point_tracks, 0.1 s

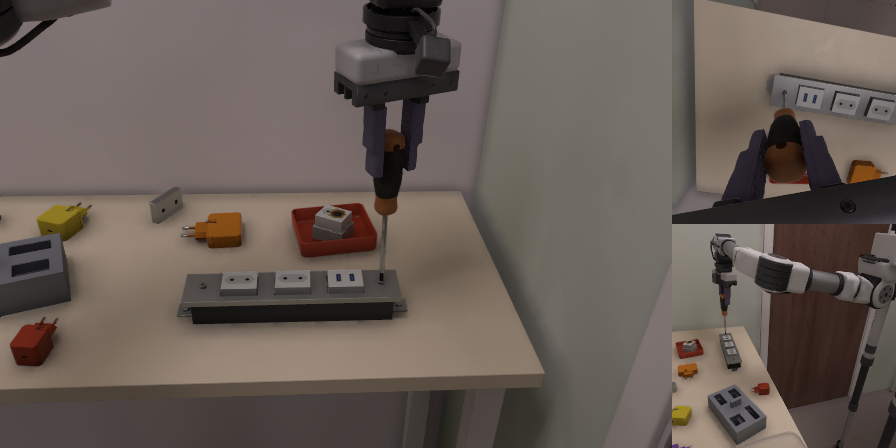R 56 -65 636, -2 85 53, -90 22 -38, 28. Base. Camera 474, 2 -85 -53
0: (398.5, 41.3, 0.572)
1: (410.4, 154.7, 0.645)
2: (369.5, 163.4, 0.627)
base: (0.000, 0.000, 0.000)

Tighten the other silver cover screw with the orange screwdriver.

0: (396.8, 46.3, 0.576)
1: (407.8, 163.5, 0.639)
2: (370.2, 162.2, 0.640)
